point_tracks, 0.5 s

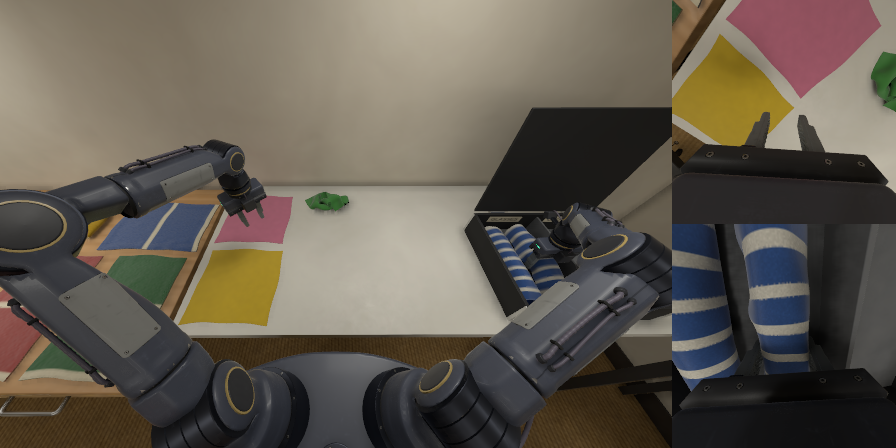R 675 131 743, 14 65 75, 99 -10 -10, 56. L -253 -18 686, 0 59 81, 76 -52 38, 40. Base. Head 0 49. Camera 687, 0 -66 -75
0: (560.6, 241.1, 0.654)
1: (526.1, 263.4, 0.747)
2: (551.1, 261.5, 0.739)
10: (238.7, 189.3, 0.589)
11: (261.0, 212.2, 0.697)
12: (243.4, 222.2, 0.675)
base: (0.000, 0.000, 0.000)
head: (0.001, 0.851)

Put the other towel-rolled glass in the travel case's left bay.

0: (559.7, 241.7, 0.656)
1: (522.9, 264.1, 0.750)
2: (552.4, 261.9, 0.741)
head: (-0.002, 0.850)
